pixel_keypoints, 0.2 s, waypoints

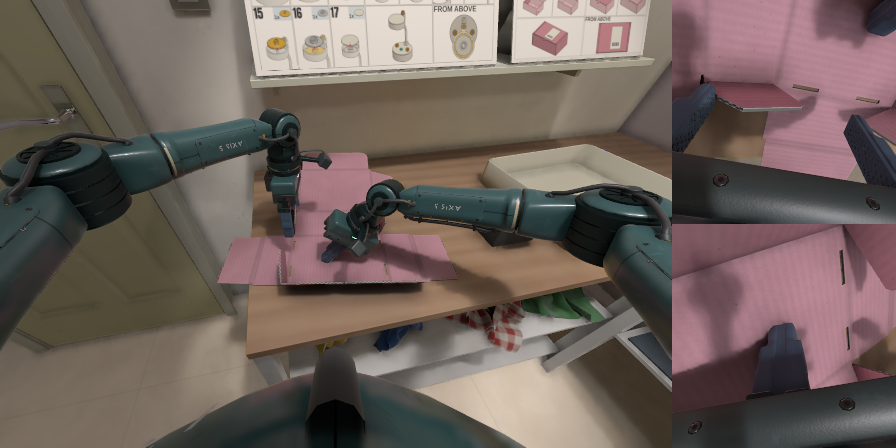R -21 77 586, -56 61 57, -83 -40 -38, 0. L -106 -20 602, 0 77 63, 1 63 -77, 110. Base. Head 0 43. Camera 471, 0 -73 -68

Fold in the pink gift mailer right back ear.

R520506515496554516486549512 L448418472450515452456473463 B500500500
